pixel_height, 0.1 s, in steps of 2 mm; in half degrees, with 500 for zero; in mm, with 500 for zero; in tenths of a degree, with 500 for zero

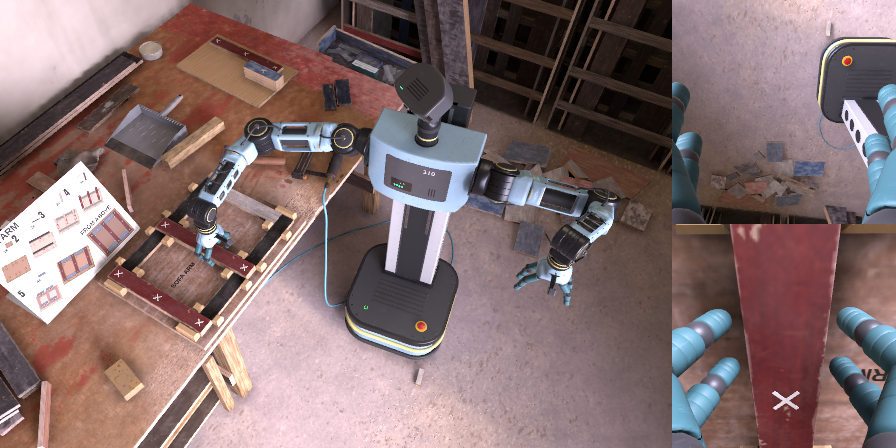R -410 1536 1007, -1 100 1, -52 0 -86, 64, tips 18 -40 130, 19 40 131, -19 40 131, -19 -39 131. L 547 1339 754, 0 100 0, -93 0 37, 112, tips 19 66 131, 19 -66 131, -19 -66 131, -19 66 131. Base. Camera 2382, -1 81 59, 100 1 0

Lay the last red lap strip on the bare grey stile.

R213247431500500500499t500500500i500500500m500500500r500499500 L542287521 B500500500
